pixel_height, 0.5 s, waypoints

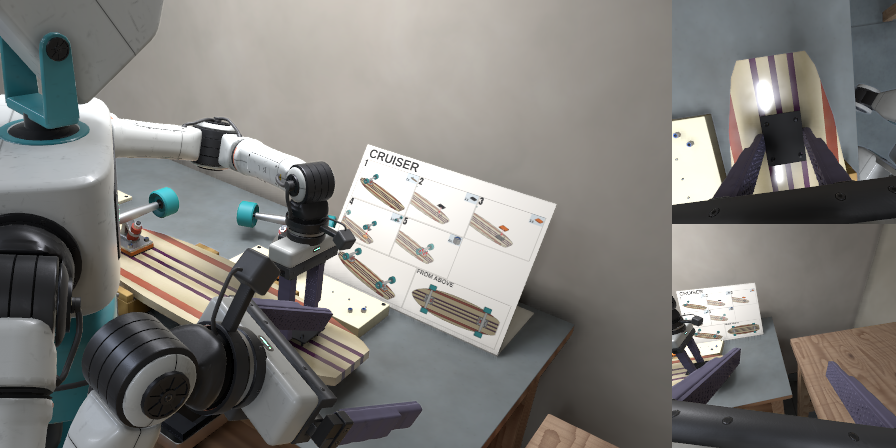R 58 415 530, 65 43 63, 62 19 -76, 128. L -9 666 949, -2 100 -4, -59 -4 -80, 56. Base. Camera 748, 4 44 90, 100 -8 0

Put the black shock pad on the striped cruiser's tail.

R359363333 L296327074504500497499 B500500500
